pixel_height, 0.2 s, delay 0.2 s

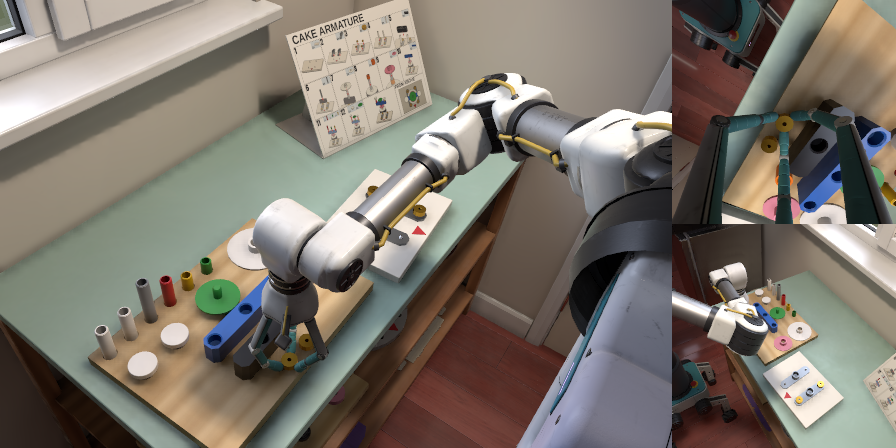R -24 794 508, 1 100 0, -84 1 54, 23, tips 0 -17 199, 16 9 199, -17 10 199. Base. Camera 830, 5 69 73, 100 -7 0

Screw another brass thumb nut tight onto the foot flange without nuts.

R294346061500485500485t500507498i490495497m510494497
